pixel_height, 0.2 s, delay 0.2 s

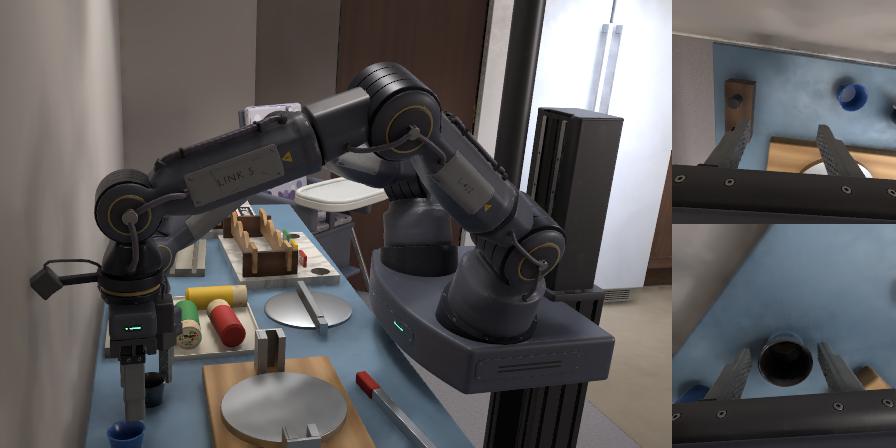R -264 560 922, 0 100 0, 45 0 89, 69. L -210 418 675, 0 100 0, -31 0 95, 69. Base. Camera 590, 2 29 96, 100 -6 0

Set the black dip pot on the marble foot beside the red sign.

R147385029500500500477 L133390172500500500500 B500500500
